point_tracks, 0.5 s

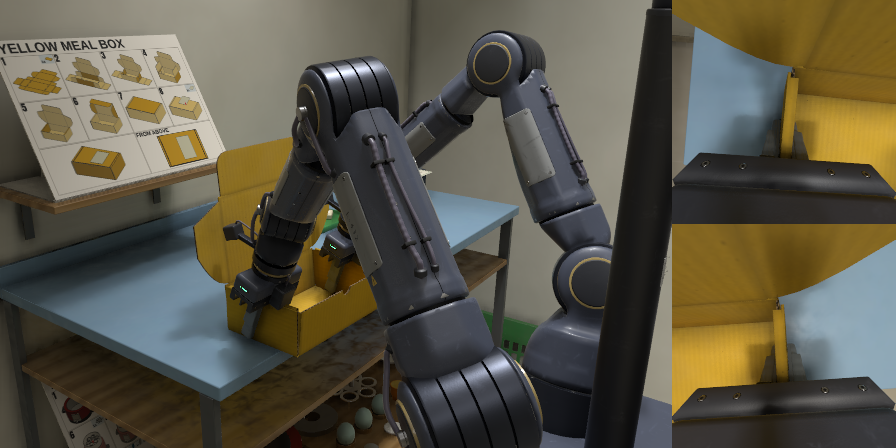R -3 114 1279, -29 82 49, 59 -25 77, 9. L -138 171 1101, -30 82 49, 59 -25 77, 9. Base. Camera 1346, 1 -95 -31
0: (352.4, 231.7, 1.220)
1: (328.7, 284.9, 1.268)
2: (337.7, 280.1, 1.291)
10: (270.0, 269.9, 1.042)
11: (257.8, 323.3, 1.112)
12: (245.7, 329.8, 1.090)
base: (0.000, 0.000, 0.000)

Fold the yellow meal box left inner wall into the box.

0: (353.6, 228.4, 1.219)
1: (329.9, 280.7, 1.270)
2: (337.5, 276.8, 1.288)
10: (270.4, 265.5, 1.039)
11: (256.4, 319.6, 1.107)
12: (247.8, 324.1, 1.092)
